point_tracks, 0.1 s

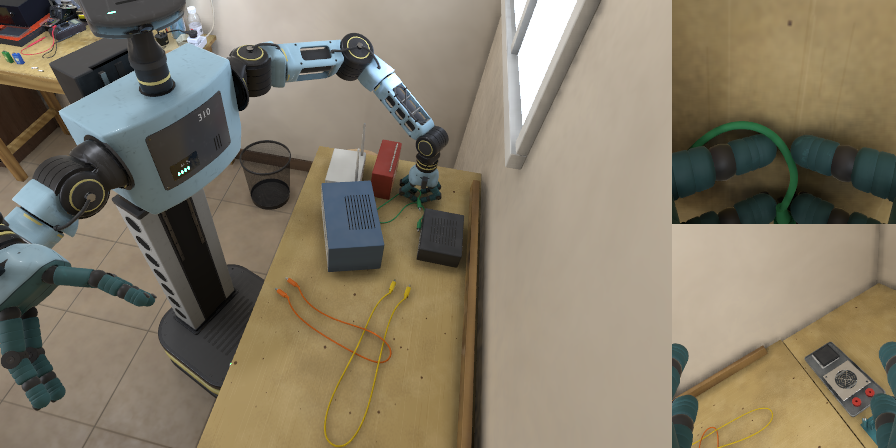R -263 129 468, 75 67 3, -64 72 -27, 112, tips 19 -66 131, 19 66 131, -19 66 131, -19 -66 131. L 250 -77 1314, -3 64 77, 99 12 -7, 6, tips 19 11 109, 19 -12 109, -19 -12 109, -19 12 109. Base. Camera 946, 2 -64 -77
0: (9.1, 268.5, 0.464)
1: (139.6, 295.1, 0.485)
2: (44.3, 391.7, 0.450)
3: (0.019, -0.066, 0.131)
4: (0.019, 0.066, 0.131)
5: (-0.019, 0.066, 0.131)
6: (-0.019, -0.066, 0.131)
10: (424.1, 169.0, 1.222)
11: (421.2, 198.5, 1.313)
12: (412.5, 197.4, 1.315)
13: (0.019, 0.011, 0.109)
14: (0.019, -0.012, 0.109)
15: (-0.019, -0.012, 0.109)
16: (-0.019, 0.012, 0.109)
base: (0.000, 0.000, 0.000)

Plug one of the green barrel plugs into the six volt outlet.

0: (9.3, 268.6, 0.464)
1: (139.7, 295.2, 0.485)
2: (44.4, 391.7, 0.450)
10: (424.1, 169.0, 1.222)
11: (420.1, 198.4, 1.313)
12: (413.6, 197.6, 1.315)
13: (0.019, 0.006, 0.109)
14: (0.019, -0.007, 0.109)
15: (-0.019, -0.007, 0.109)
16: (-0.019, 0.007, 0.109)
